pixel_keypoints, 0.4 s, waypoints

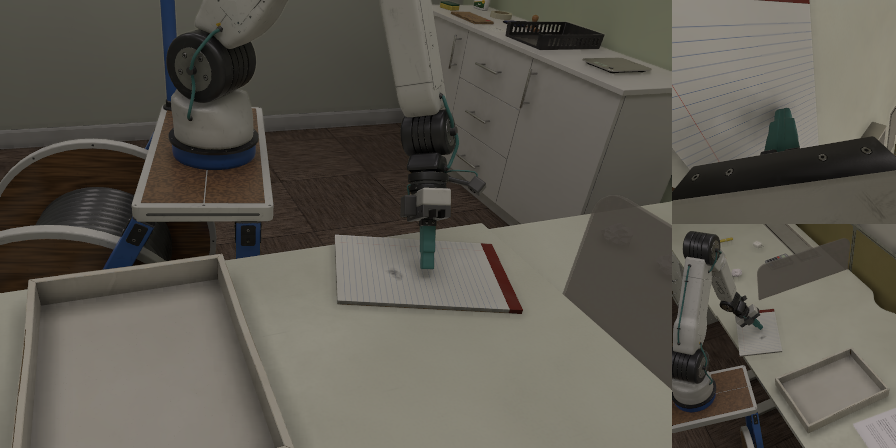R 156 66 980, -2 100 -7, 11 -7 -99, 0. Camera 574, 8 -86 -51

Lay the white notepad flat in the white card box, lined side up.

R589461506586563509590564504
